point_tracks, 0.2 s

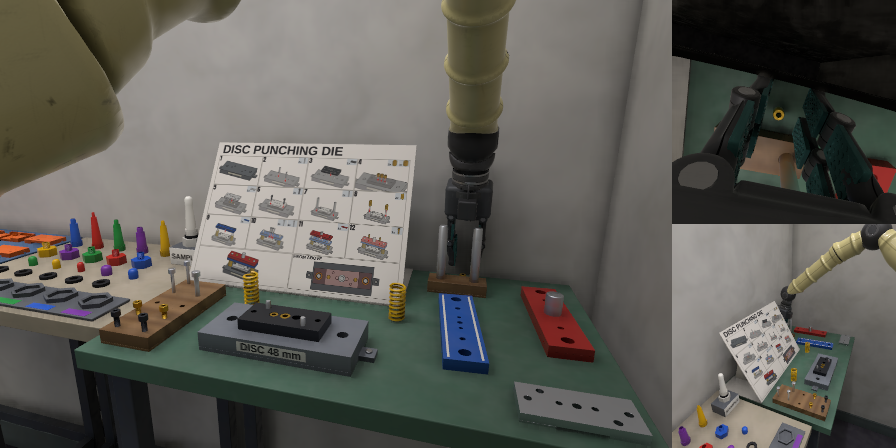R 254 57 821, 7 90 44, 94 8 -32, 31. Base. Camera 1114, 0 -97 -24
0: (467.8, 195.6, 0.769)
1: (450.3, 250.5, 0.830)
2: (477.3, 253.2, 0.813)
base: (0.000, 0.000, 0.000)

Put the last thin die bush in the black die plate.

0: (466.8, 206.6, 0.774)
1: (449.5, 260.4, 0.835)
2: (476.2, 263.3, 0.818)
